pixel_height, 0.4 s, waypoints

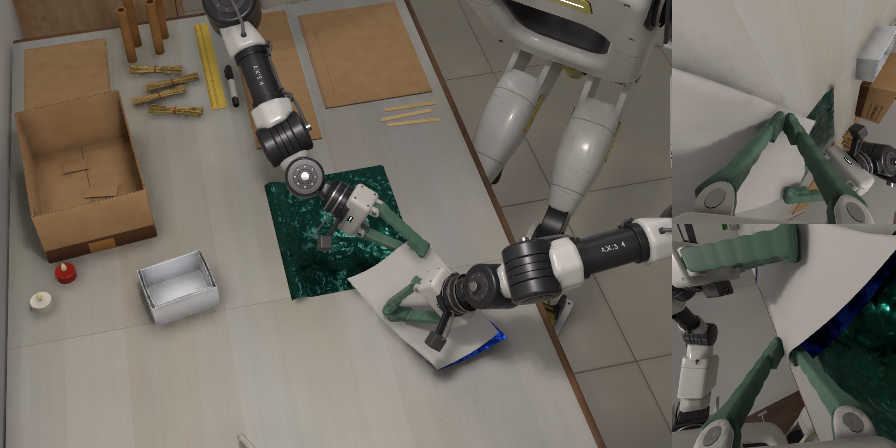R 119 1376 1153, 84 39 -38, -35 92 17, 1. L 66 1406 1040, -61 71 35, -61 -71 35, 0. Camera 1422, -2 75 66, 100 3 0

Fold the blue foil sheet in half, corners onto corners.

R418251044479490510499 L393310014500500500501
